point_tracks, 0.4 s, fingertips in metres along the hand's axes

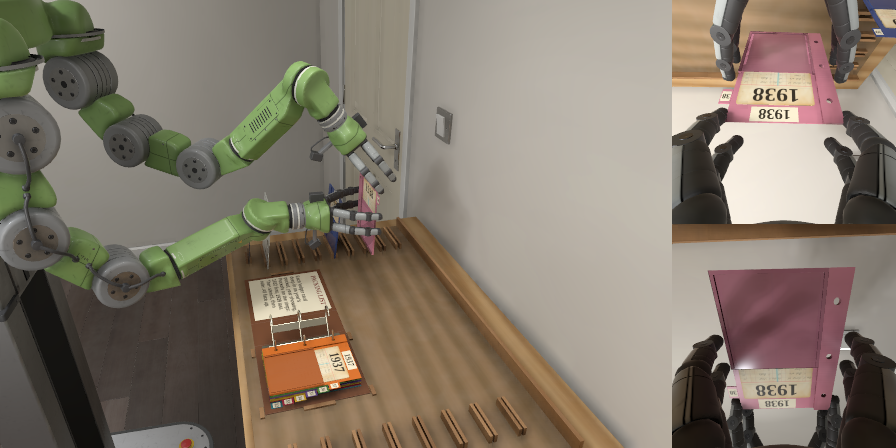R 70 -34 1132, 97 -10 23, -25 -45 86, 126, tips 19 -76 146, 18 76 146, -18 76 146, -18 -76 146. L 89 -119 1092, 59 63 51, -25 -46 85, 121, tips 18 69 146, 18 -68 146, -18 -58 148, -18 59 148. Base. Camera 719, -1 -89 -46
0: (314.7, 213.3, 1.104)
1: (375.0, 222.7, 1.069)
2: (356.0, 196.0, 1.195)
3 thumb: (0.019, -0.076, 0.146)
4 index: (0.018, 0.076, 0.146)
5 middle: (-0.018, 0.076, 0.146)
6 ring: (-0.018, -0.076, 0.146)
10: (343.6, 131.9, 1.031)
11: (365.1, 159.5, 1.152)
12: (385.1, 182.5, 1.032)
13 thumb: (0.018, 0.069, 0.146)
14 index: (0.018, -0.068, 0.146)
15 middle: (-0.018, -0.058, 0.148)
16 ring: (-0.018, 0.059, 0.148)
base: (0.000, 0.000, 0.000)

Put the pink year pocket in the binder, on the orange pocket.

0: (314.6, 213.2, 1.105)
1: (373.6, 220.7, 1.078)
2: (357.0, 197.4, 1.187)
3 thumb: (0.019, -0.067, 0.147)
4 index: (0.018, 0.066, 0.147)
5 middle: (-0.018, 0.068, 0.147)
6 ring: (-0.018, -0.068, 0.147)
10: (343.7, 131.9, 1.031)
11: (366.2, 160.6, 1.146)
12: (384.0, 181.2, 1.038)
13 thumb: (0.018, 0.064, 0.148)
14 index: (0.018, -0.060, 0.148)
